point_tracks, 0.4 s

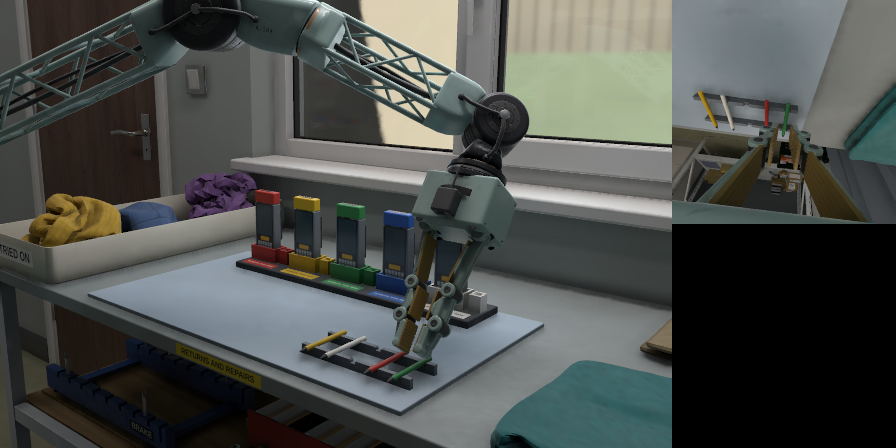R 112 157 999, -38 89 -24, 75 14 -64, 23. Base. Camera 439, 0 -98 -22
0: (444.4, 257.9, 1.028)
1: (402.8, 332.1, 1.013)
2: (428.0, 339.6, 0.985)
base: (0.000, 0.000, 0.000)

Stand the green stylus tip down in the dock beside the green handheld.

0: (444.4, 265.8, 1.032)
1: (403.1, 339.9, 1.016)
2: (428.2, 347.4, 0.989)
